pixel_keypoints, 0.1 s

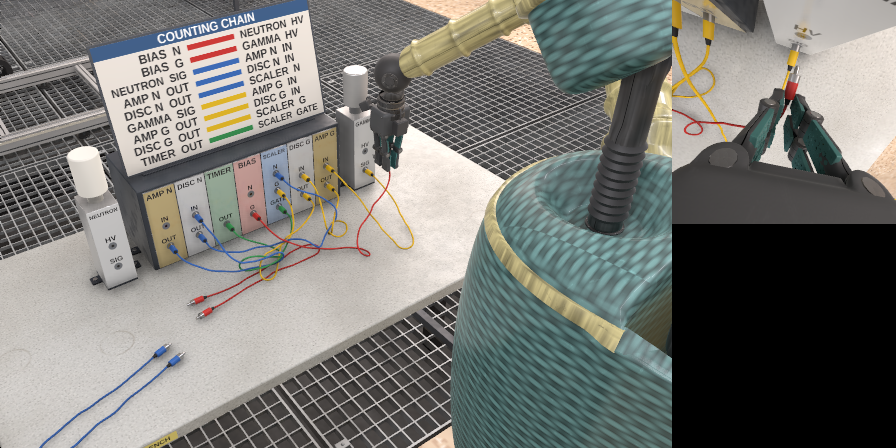R 124 -158 1635, -2 78 63, 83 -34 45, 12. Camera 961, -3 -81 -59

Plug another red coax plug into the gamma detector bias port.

R548337504542404505549399502
